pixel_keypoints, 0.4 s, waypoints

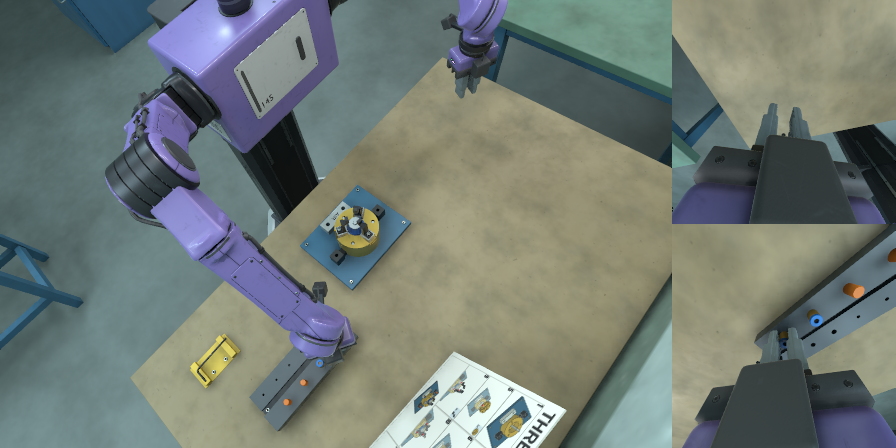R -1 256 830, 14 41 90, -94 34 0, 14. L 314 -327 952, 15 41 90, -92 38 -2, 20. Base. Camera 898, -15 -41 -90

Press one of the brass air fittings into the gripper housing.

R484641457499655463490661462 L636237500 B500500500
